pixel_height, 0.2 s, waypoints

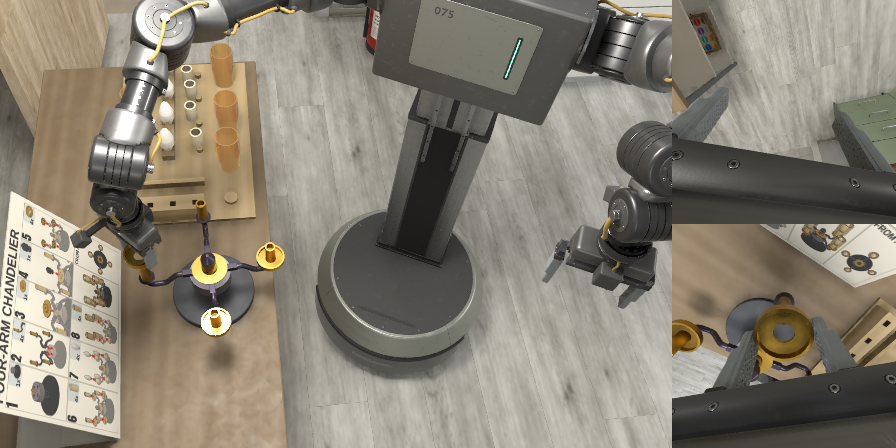R -302 1154 642, 1 100 0, -78 1 62, 57. L 449 925 479, 0 100 0, 94 0 -34, 110. Base. Camera 1369, 5 85 53, 100 -6 0

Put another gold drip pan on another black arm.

R139257196500500500492 L585285444500500500500 B500500500
